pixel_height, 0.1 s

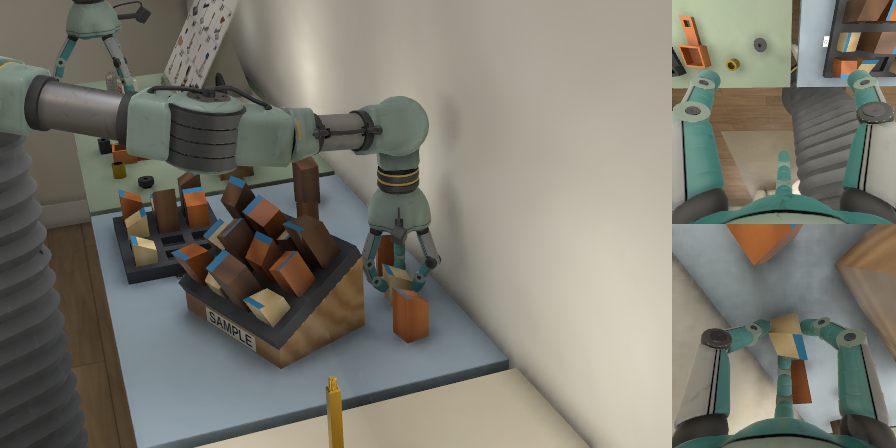R 66 644 1160, 0 100 1, -83 0 55, 40, tips 0 -27 147, 25 15 146, -24 14 146. L -449 440 1574, 0 100 0, 74 0 -67, 142, tips 0 82 147, 71 -41 147, -71 -41 147. Base. Camera 681, -2 43 90, 100 5 0

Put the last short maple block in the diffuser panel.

R399276039500500500485t500505498i495496498m505496498 L102082241 B500500500
